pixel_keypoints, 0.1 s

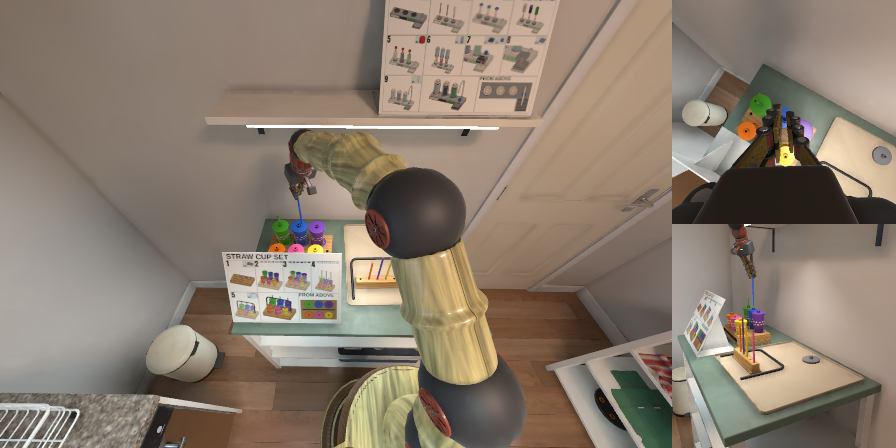R -147 -120 844, -24 31 92, 85 -40 35, 6. Base. Camera 916, 0 -67 -74

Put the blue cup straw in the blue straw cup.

R459428514455453515458451510 B500500500
